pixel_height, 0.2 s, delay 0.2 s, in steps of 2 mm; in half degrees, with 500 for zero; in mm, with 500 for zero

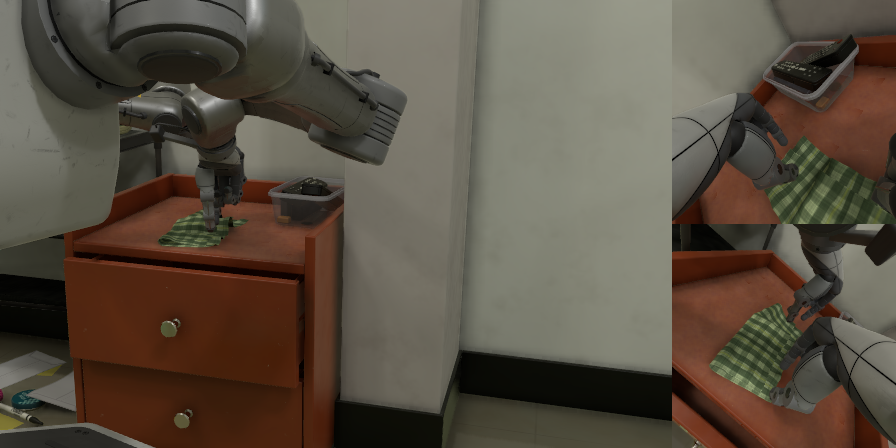R -209 344 1341, -5 100 0, 7 0 100, 17, tips 15 28 134, 16 74 136, 7 47 80, -11 43 72. L -208 342 1492, 3 100 -4, -65 -1 -76, 17, tips 15 -27 134, 16 -74 135, 7 -47 80, -10 -44 71. Camera 789, 0 25 97, 100 -2 0

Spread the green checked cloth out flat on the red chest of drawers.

R213227214500500499501t500499501i500501500m500500500r500500500 L233210214501502501500t500500500i500500500m500500500r500500500
